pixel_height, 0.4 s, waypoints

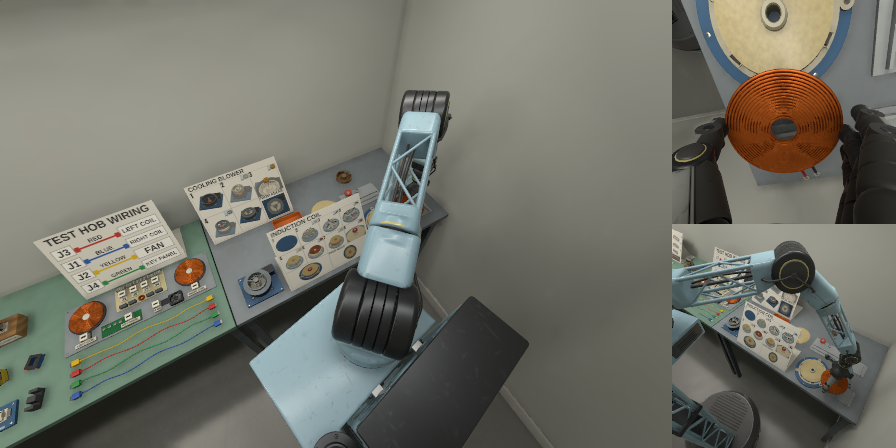R 369 1049 856, 0 100 0, -27 0 96, 145, tips 0 -85 177, 30 95 177, 0 83 179, -30 95 177. Base. Camera 1132, 0 82 57, 100 0 0

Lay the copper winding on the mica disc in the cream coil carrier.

R400206084500552499485t500528505i500500500m500456505r500501500 B500500500
